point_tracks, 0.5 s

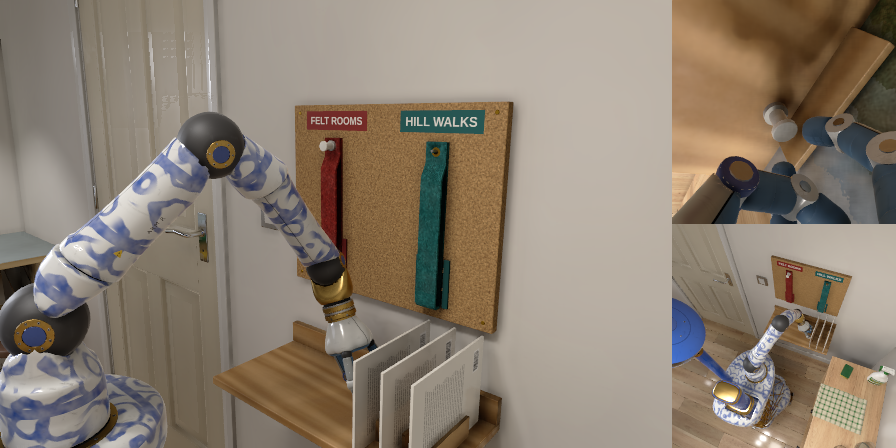R 54 317 918, 29 96 -6, 69 -25 -68, 33, tips 0 27 99, 20 11 146, -20 11 147. Base. Camera 554, 0 -98 -21
0: (345.3, 332.1, 0.925)
1: (354.0, 395.5, 0.936)
2: (374.9, 395.0, 0.900)
3: (0.000, 0.027, 0.099)
4: (0.020, 0.011, 0.146)
5: (-0.020, 0.011, 0.147)
base: (0.000, 0.000, 0.000)

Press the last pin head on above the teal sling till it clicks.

0: (344.6, 349.7, 0.932)
1: (354.0, 412.9, 0.941)
2: (375.0, 412.4, 0.905)
3: (0.000, 0.028, 0.102)
5: (-0.021, 0.011, 0.147)
